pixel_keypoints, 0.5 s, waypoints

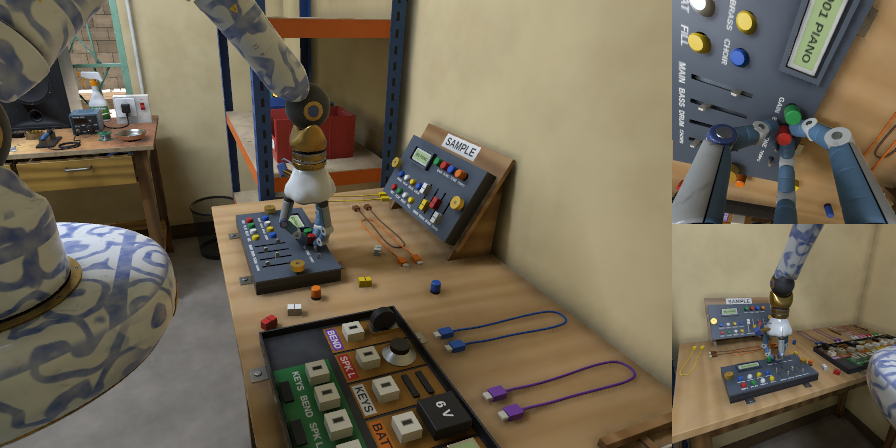R -47 29 829, 0 88 47, 99 -7 14, 13, tips 0 -15 144, 11 9 146, -10 10 145. Base. Camera 426, 1 -90 -43

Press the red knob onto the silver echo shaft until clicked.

R474411489470502487480501485t500509496i484488489m514487490 B500500500
